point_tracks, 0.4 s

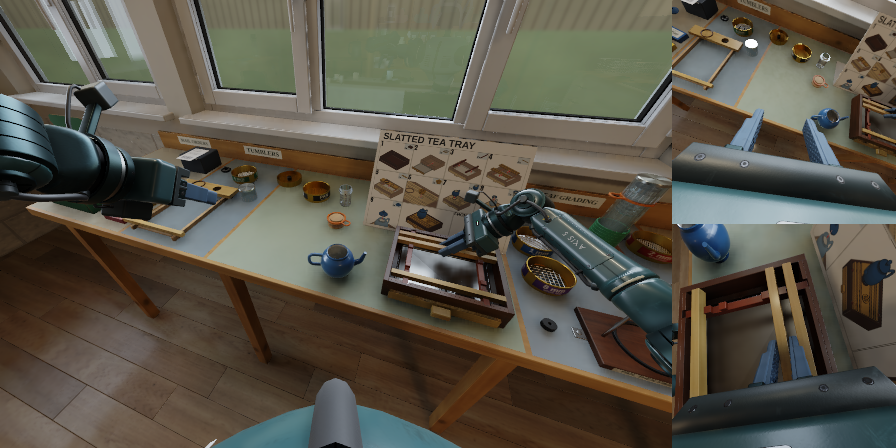R 287 65 646, -58 49 65, 33 -59 74, 16. L -230 -45 388, 13 7 99, 98 11 -14, 56. Base. Head 0 39. Camera 1317, 0 -78 -63
0: (488.9, 225.9, 0.568)
1: (443.8, 252.4, 0.633)
2: (443.8, 243.3, 0.659)
10: (110.3, 174.5, 0.269)
11: (211.1, 196.6, 0.382)
12: (168.1, 192.1, 0.393)
base: (0.000, 0.000, 0.000)
head: (-0.001, 0.682)

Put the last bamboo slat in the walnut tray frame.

0: (491.2, 217.6, 0.552)
1: (444.5, 245.3, 0.618)
2: (444.8, 236.4, 0.645)
10: (110.2, 174.4, 0.269)
11: (211.1, 196.6, 0.382)
12: (168.0, 192.1, 0.393)
head: (0.000, 0.682)
